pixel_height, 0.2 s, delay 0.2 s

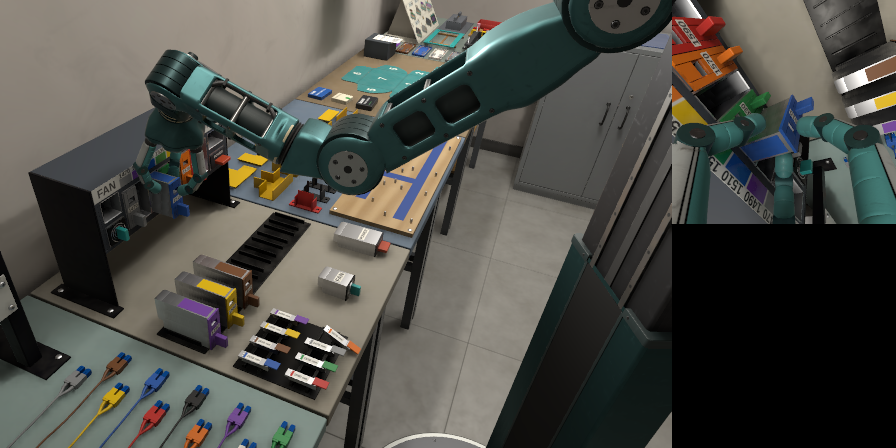R -257 477 773, -20 98 8, 13 11 -99, 35, tips 0 -28 152, 20 11 151, -23 13 152. Base. Camera 684, 4 58 82, 100 -7 0

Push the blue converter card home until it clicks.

R177183206500500500509t500498500i506504501m496502500 B500500500
